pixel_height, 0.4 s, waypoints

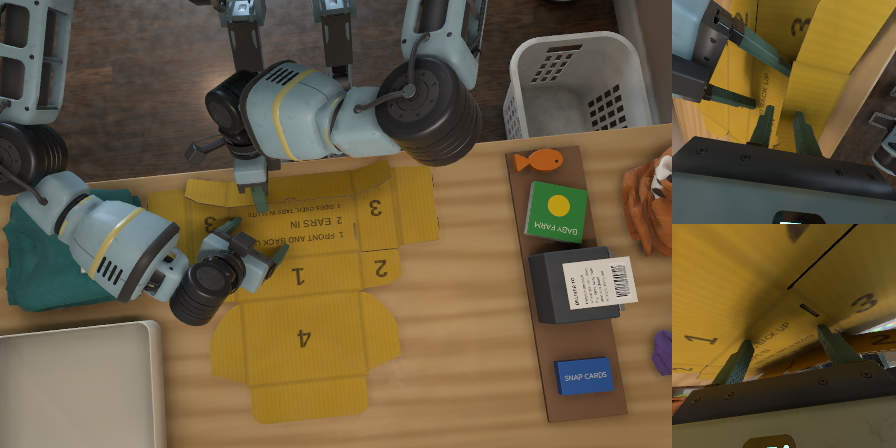R -136 924 115, 28 82 50, -87 0 49, 89. L -128 891 181, 6 86 -51, -8 52 85, 28. Base. Camera 942, 0 99 15, 100 0 0

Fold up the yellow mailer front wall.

R260235006502500503501 L263192057506496502499 B500500500
